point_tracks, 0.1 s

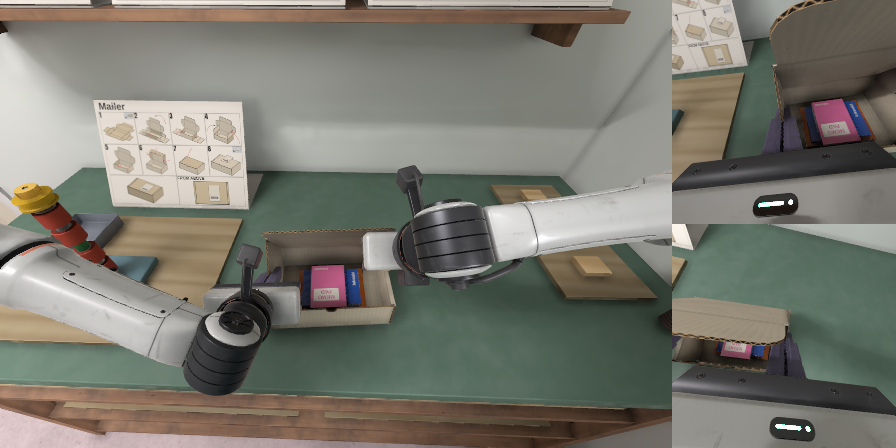R 97 62 498, -3 18 98, 100 -2 3, 2. L -122 99 528, -3 -12 99, 100 -3 3, 2. Base. Camera 536, 0 -72 -69
0: (405.8, 251.2, 0.380)
1: (381.6, 256.3, 0.498)
2: (393.2, 256.0, 0.498)
10: (257.9, 296.7, 0.409)
11: (278.9, 272.9, 0.529)
12: (267.7, 273.2, 0.528)
base: (0.000, 0.000, 0.000)

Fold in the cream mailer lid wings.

0: (405.6, 253.4, 0.380)
1: (377.1, 258.0, 0.498)
2: (398.3, 257.0, 0.499)
10: (256.9, 298.7, 0.411)
11: (278.0, 274.6, 0.531)
12: (267.9, 274.7, 0.530)
